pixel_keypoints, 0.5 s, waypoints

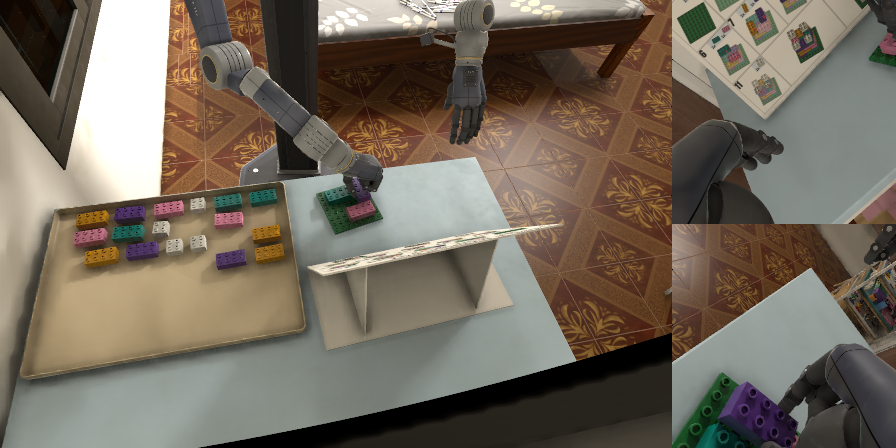R 63 -83 1000, 2 64 77, 92 -32 24, 14, tips 15 28 124, 15 68 125, 7 45 62, -10 43 55, -22 42 51. L 286 -252 1018, -3 54 84, -3 -84 54, 96, tips 15 12 123, 21 -106 124, 4 -106 125, -12 -107 122, -28 -104 102. Base. Camera 836, 4 -55 -84

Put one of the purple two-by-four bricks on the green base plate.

R525399510520455511528452508t503532487i505468487m500500500r500500500l501499501 L628287500609323500618373500t500500500i500500500m500500500r500500500 B500500500
